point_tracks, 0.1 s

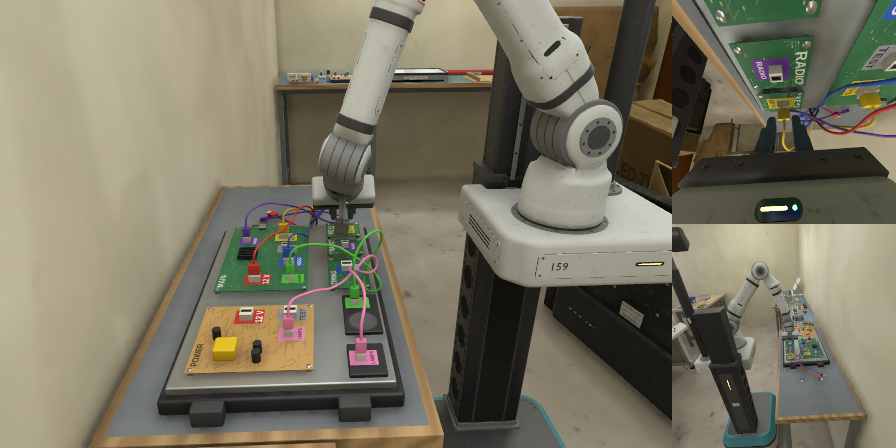R 12 -22 978, -1 37 93, -100 4 -2, 22. Base. Camera 468, -1 -91 -41
0: (342.4, 185.8, 0.866)
1: (351.5, 211.8, 0.978)
2: (330.5, 212.6, 0.977)
base: (0.000, 0.000, 0.000)

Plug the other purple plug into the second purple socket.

0: (339.5, 169.0, 0.850)
1: (349.8, 198.2, 0.961)
2: (328.5, 198.9, 0.961)
